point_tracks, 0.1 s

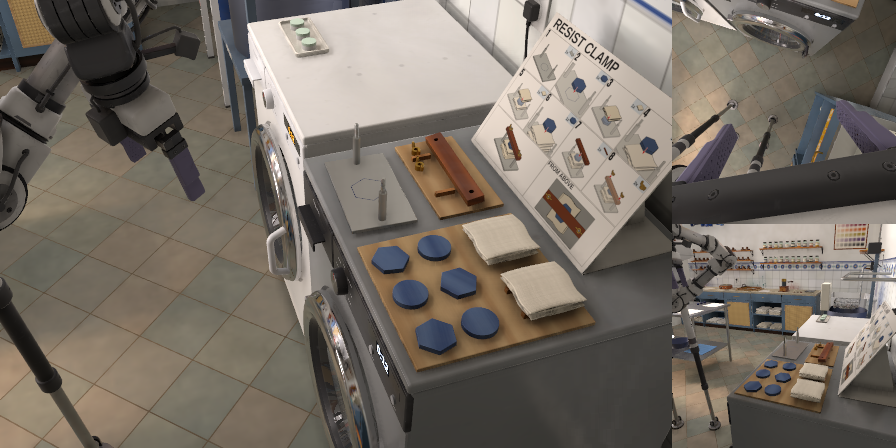R -206 -66 840, 18 65 73, 72 42 -55, 110. Base. Camera 848, -2 -76 -65
0: (121.3, 87.8, 0.752)
1: (131.9, 148.0, 0.876)
2: (195.3, 189.1, 0.804)
base: (0.000, 0.000, 0.000)

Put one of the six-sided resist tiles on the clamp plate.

0: (122.8, 86.9, 0.754)
1: (133.0, 147.3, 0.878)
2: (196.3, 188.1, 0.806)
base: (0.018, 0.020, 0.000)
